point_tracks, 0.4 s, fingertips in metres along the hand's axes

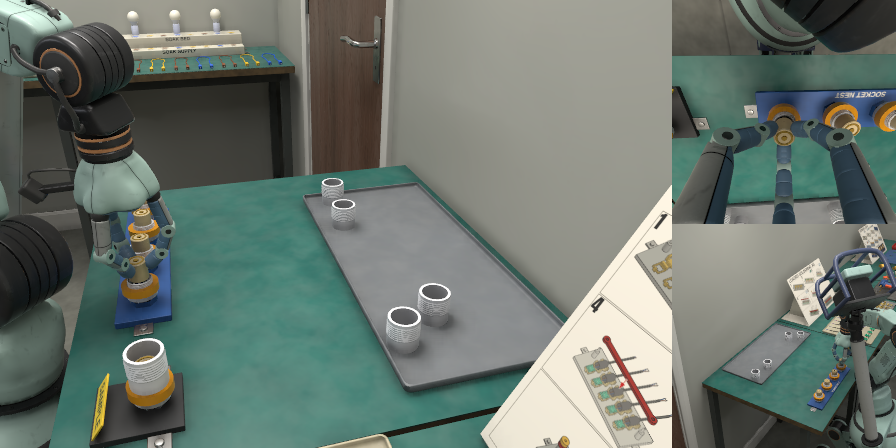R -258 47 710, 2 86 52, 26 -50 83, 18, tips 0 -16 146, 14 9 146, -16 9 146. Base. Camera 444, 0 -89 -46
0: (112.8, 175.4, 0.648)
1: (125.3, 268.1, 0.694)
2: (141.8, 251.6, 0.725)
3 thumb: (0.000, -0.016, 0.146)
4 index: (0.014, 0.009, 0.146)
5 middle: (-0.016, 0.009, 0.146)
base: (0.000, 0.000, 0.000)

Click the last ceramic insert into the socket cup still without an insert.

0: (114.1, 182.2, 0.652)
1: (129.9, 270.5, 0.704)
2: (139.9, 260.3, 0.723)
3 thumb: (0.000, 0.005, 0.135)
4 index: (-0.014, -0.006, 0.126)
5 middle: (0.013, -0.007, 0.126)
